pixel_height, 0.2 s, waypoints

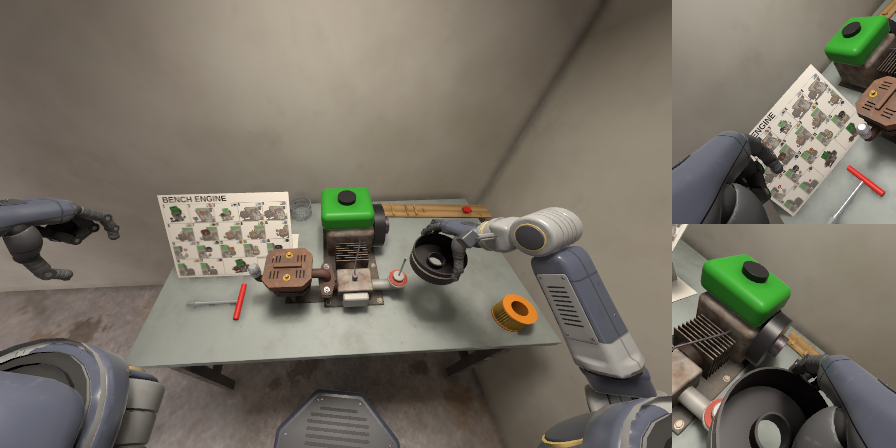R 262 470 334, -13 99 -3, -22 0 98, 96, tips 15 -23 117, 22 116 119, 4 116 120, -12 111 120, -28 106 101. L -411 308 219, 1 100 -1, -25 0 -97, 44, tips 15 -6 120, 15 -88 122, 7 -44 74, -10 -40 66, -21 -39 59. Base. Head 5 47. Camera 732, 0 73 68, 100 0 0

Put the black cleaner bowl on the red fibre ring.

R421245269500500500500t498508502i498488504m500494502r501496501l500501500 L089252423500500500501t500500500i500501499m500500500r500500500l500500500 B500500500
